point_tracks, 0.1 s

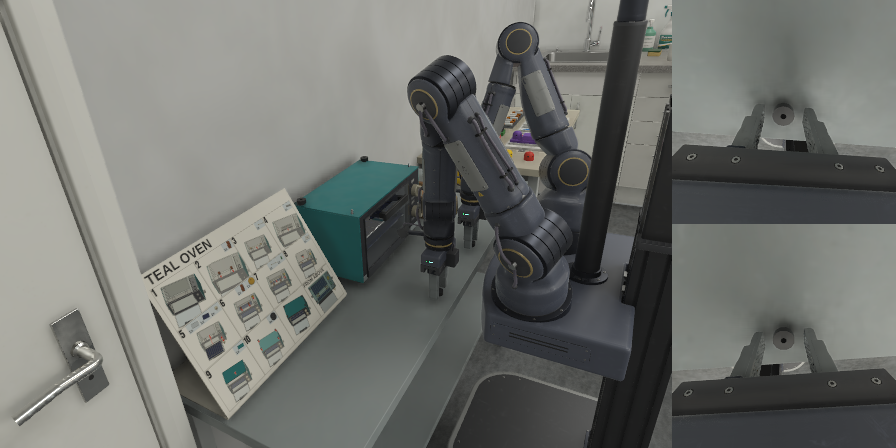R 386 46 1343, 9 89 45, 52 -42 74, 44. L 250 157 1150, 9 89 45, 52 -42 74, 44. Base. Camera 667, -9 -89 -45
0: (471.7, 200.7, 1.290)
1: (466.3, 244.1, 1.319)
2: (473.2, 234.0, 1.367)
10: (437.7, 244.4, 1.097)
11: (441.7, 280.4, 1.174)
12: (432.4, 294.0, 1.127)
base: (0.000, 0.000, 0.000)

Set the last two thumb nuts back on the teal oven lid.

0: (471.6, 202.3, 1.292)
1: (466.2, 245.6, 1.322)
2: (473.0, 235.5, 1.369)
10: (438.2, 245.9, 1.098)
11: (442.1, 281.7, 1.175)
12: (432.8, 295.4, 1.128)
